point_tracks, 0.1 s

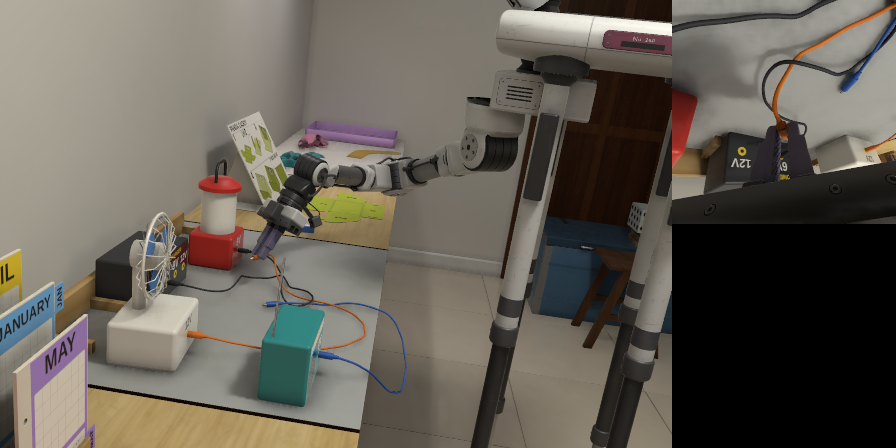R -171 64 1486, -51 84 -16, 68 29 -67, 10. Base. Camera 1367, 11 -95 -28
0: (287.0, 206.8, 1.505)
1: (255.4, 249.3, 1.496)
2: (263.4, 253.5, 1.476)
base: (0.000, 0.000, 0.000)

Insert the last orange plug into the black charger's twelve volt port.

0: (288.3, 211.8, 1.504)
1: (252.8, 250.9, 1.492)
2: (257.1, 253.9, 1.477)
